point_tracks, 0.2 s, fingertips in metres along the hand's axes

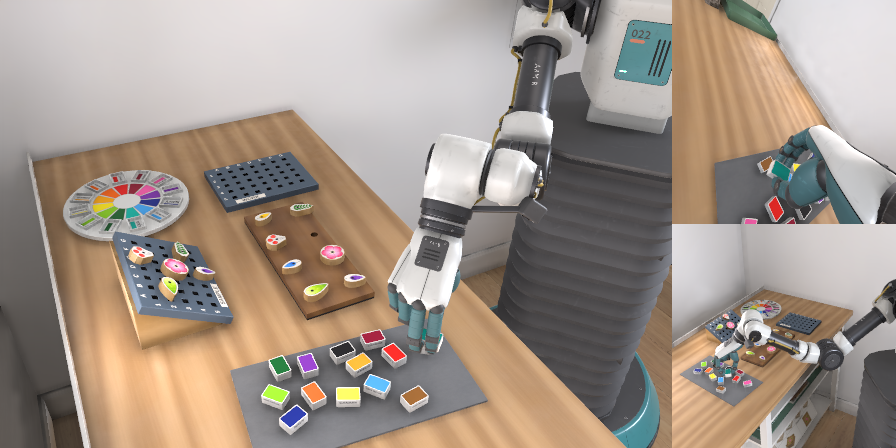R 122 144 830, -1 81 58, -41 53 -74, 17, tips 15 32 124, 24 64 125, 6 64 124, -10 40 59, -21 39 53. Base. Camera 703, 1 -81 -58
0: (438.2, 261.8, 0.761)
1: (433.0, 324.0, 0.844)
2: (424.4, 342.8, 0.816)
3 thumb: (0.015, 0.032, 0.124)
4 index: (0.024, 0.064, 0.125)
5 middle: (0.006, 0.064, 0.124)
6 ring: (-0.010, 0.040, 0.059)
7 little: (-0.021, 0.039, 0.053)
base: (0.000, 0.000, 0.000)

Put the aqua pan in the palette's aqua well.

0: (398.3, 245.4, 0.756)
1: (395.7, 313.1, 0.834)
2: (389.0, 324.1, 0.818)
3 thumb: (0.016, 0.043, 0.120)
4 index: (0.023, 0.057, 0.123)
5 middle: (0.006, 0.059, 0.122)
6 ring: (-0.010, 0.041, 0.057)
7 little: (-0.021, 0.040, 0.052)
